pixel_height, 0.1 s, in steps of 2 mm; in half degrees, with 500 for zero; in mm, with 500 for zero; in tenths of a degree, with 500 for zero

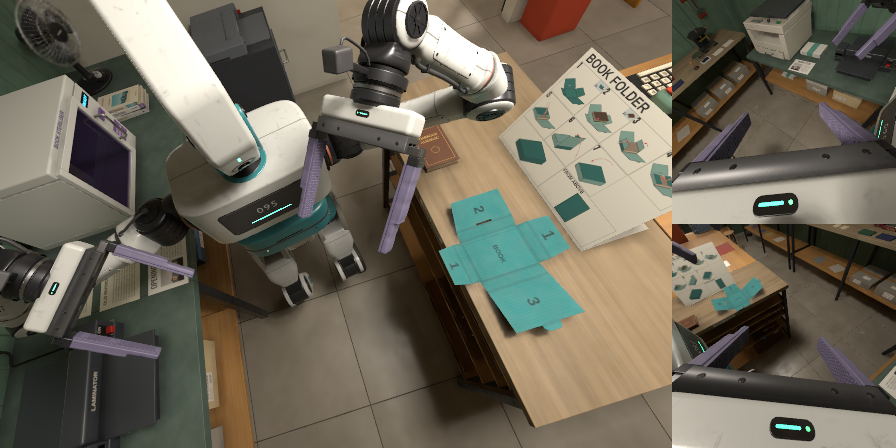R -351 472 75, 77 61 -18, -39 22 -90, 128. L -46 391 178, -32 63 -71, -85 14 50, 128. Base. Camera 1746, -13 90 42, 99 14 0

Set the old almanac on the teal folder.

R169311637500500500500 L343225678 B504500519
